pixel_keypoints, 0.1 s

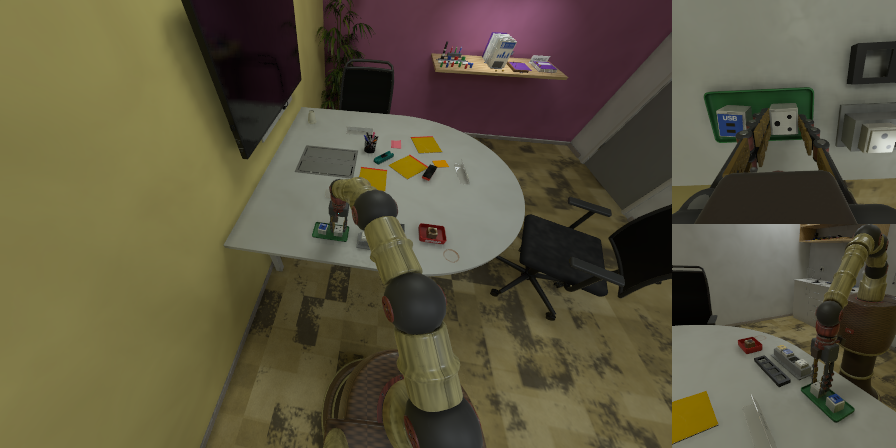R 14 20 1167, 0 61 79, 99 13 -10, 44. Camera 984, 0 -61 -79

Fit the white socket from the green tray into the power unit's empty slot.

R502481497497503496507505498
